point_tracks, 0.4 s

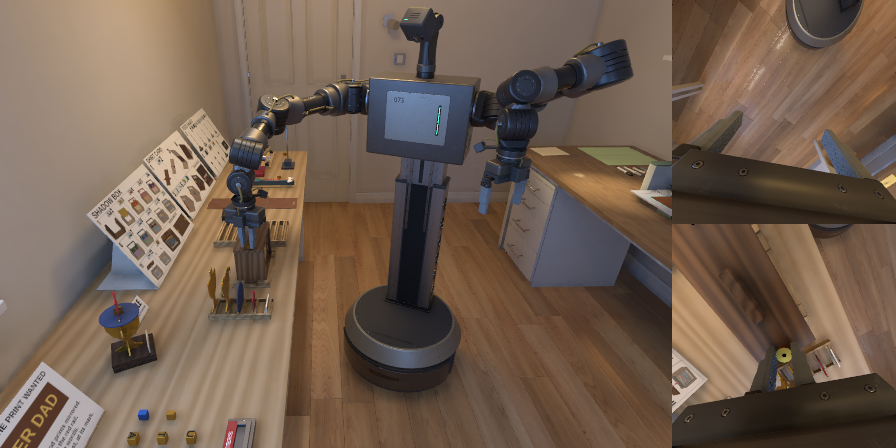R -267 59 1256, -1 88 47, 96 14 -26, 20. L 426 -51 1070, 0 88 47, 89 -22 41, 110. Base. Camera 793, 1 -88 -47
0: (243.4, 206.7, 1.199)
1: (241.3, 241.4, 1.261)
2: (253.1, 243.4, 1.250)
10: (508.5, 158.8, 1.014)
11: (517.1, 198.3, 1.097)
12: (480.7, 208.2, 1.044)
base: (0.000, 0.000, 0.000)

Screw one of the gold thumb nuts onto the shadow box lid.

0: (243.8, 207.0, 1.199)
1: (246.4, 239.9, 1.269)
2: (248.9, 245.3, 1.241)
10: (508.7, 159.3, 1.015)
11: (517.1, 198.7, 1.098)
12: (480.8, 208.6, 1.044)
